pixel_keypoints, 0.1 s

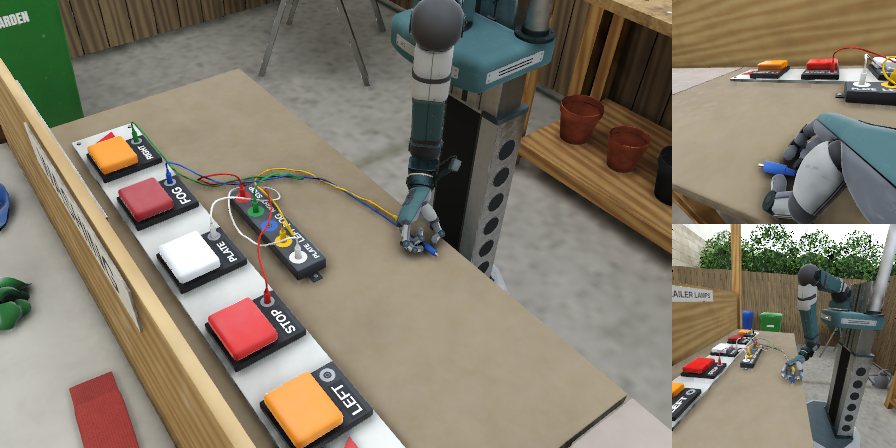R 203 55 1438, 42 90 5, -82 41 -40, 13, tips 17 27 106, 17 67 108, 6 43 74. Base. Camera 1005, 0 -74 -67

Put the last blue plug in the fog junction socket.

R568463501598531502585543500t500500500i500500500m500500500 B500500500
